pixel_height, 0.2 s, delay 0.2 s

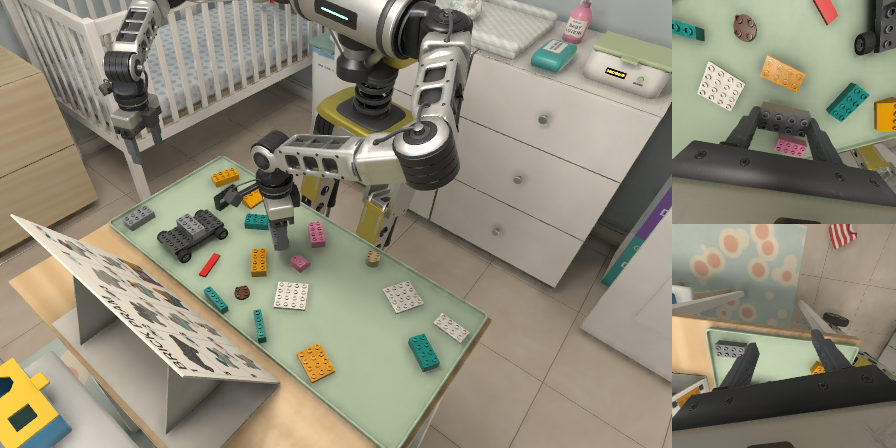R -423 674 902, 0 100 0, 31 0 95, 74. L -92 704 667, 0 100 0, -29 0 96, 63. Base. Camera 787, 3 71 70, 100 -4 0

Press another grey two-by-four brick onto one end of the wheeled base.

R147148113 L239212096500472500490 B500500500
